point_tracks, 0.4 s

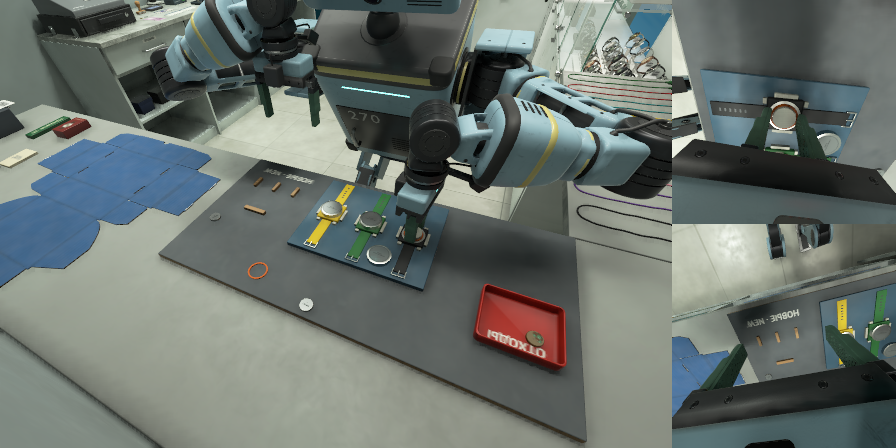R -98 -239 680, 5 70 71, 89 29 -35, 110. L 153 10 602, 5 70 71, -54 62 -57, 35. Base. Camera 493, -5 -70 -71
0: (280.7, 54.8, 0.595)
1: (266.3, 109.5, 0.703)
2: (316.3, 119.1, 0.658)
10: (423.2, 178.2, 0.516)
11: (408.2, 237.0, 0.586)
12: (419.3, 219.3, 0.617)
base: (0.000, 0.000, 0.000)

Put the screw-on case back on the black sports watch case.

10: (423.0, 178.9, 0.515)
11: (407.9, 237.7, 0.585)
12: (419.1, 219.9, 0.616)
